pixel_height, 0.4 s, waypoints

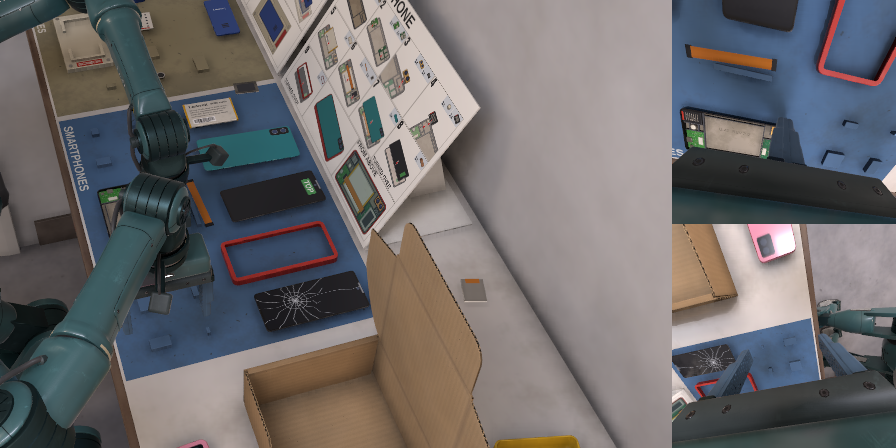R -144 1018 735, 0 100 -1, -94 0 -34, 92. L -171 1122 958, -1 100 0, 33 0 -94, 0. Base. Camera 1151, 6 75 66, 100 -8 0

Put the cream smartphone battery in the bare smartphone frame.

R165313133 L177191065500474500547 B500500500
